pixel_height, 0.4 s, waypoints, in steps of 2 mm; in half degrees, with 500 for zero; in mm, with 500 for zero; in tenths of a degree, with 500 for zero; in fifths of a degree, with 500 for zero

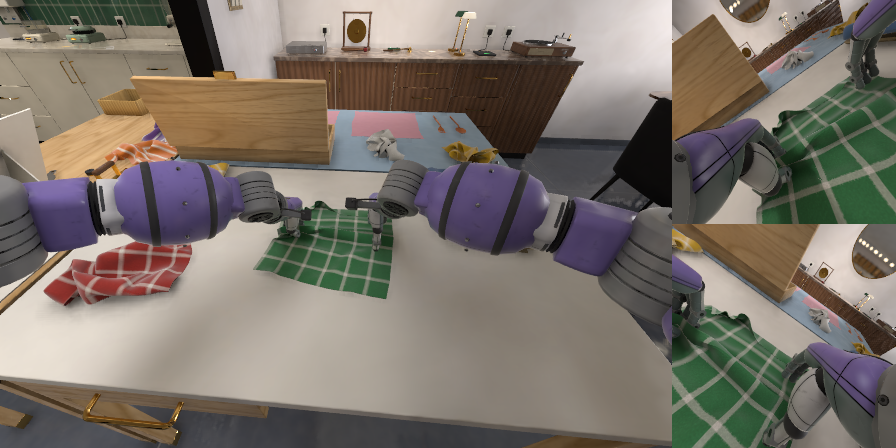R 91 426 446, -3 100 1, 4 0 100, 73, tips 15 2 125, 21 90 125, 4 91 126, -12 91 122. L -98 445 458, 4 100 3, -12 4 -99, 0, tips 17 -48 120, 21 -62 125, 4 -62 124, -12 -57 122. Base. Head 4 42. Camera 1259, 0 67 74, 100 0 0

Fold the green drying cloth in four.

R373231416500501499489t500507500i500495500m500494500r500494500 L295234406500500500500t503479488i499522491m500508497r500500500 B499500500 E500501
